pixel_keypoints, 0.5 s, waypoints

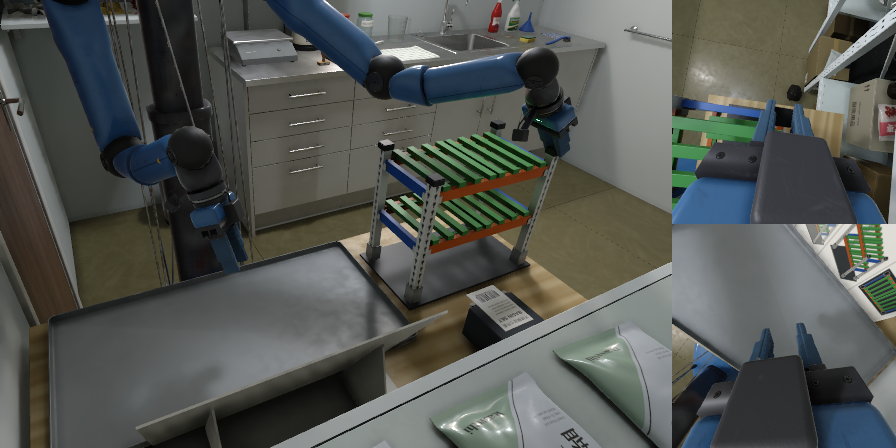R -191 70 880, 27 90 34, -17 39 -90, 35. L 483 -171 1018, 49 53 69, 46 51 -72, 25. Base. Camera 730, 5 -83 -56

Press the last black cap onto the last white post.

L706336509719395517712389499 B500500500
